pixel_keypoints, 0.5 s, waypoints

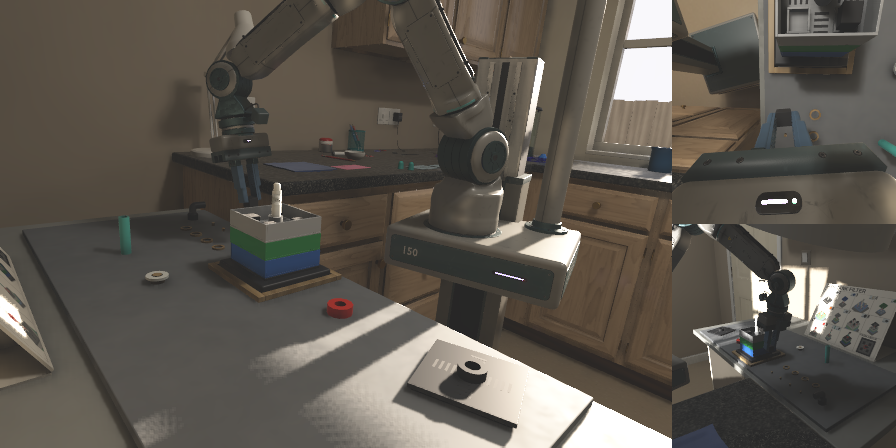R -174 -57 850, 14 98 15, -67 21 -71, 21. Camera 295, 7 -96 -26

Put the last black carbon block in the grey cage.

R423333371448431364434436372
